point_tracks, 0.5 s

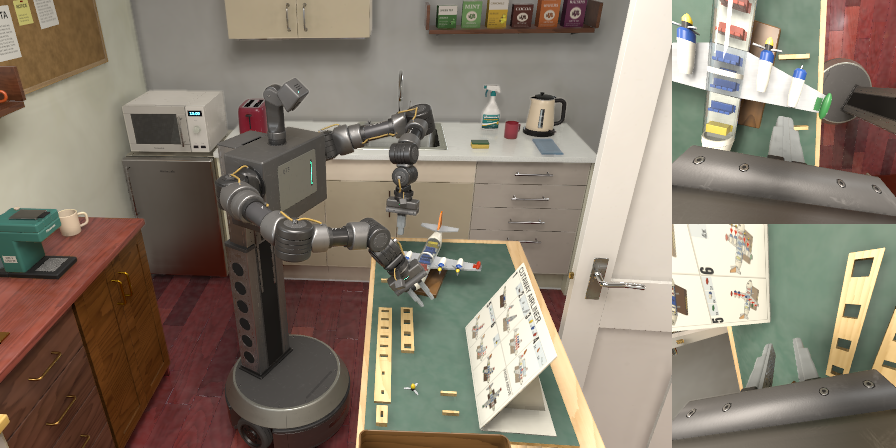R 272 229 1613, 62 72 30, -78 61 15, 26. L 236 26 1925, -3 94 33, -93 -14 33, 0. Base. Camera 1080, -2 -89 -46
0: (401.2, 270.6, 1.577)
1: (430.3, 293.5, 1.610)
2: (418.1, 302.5, 1.617)
10: (402.2, 198.5, 1.885)
11: (397.2, 229.7, 1.928)
12: (402.5, 230.5, 1.922)
base: (0.000, 0.000, 0.000)

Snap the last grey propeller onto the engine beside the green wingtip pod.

0: (388.7, 295.2, 1.519)
1: (415.0, 329.2, 1.512)
2: (401.2, 336.9, 1.502)
10: (399.2, 207.3, 1.905)
11: (394.0, 237.9, 1.948)
12: (399.3, 238.8, 1.942)
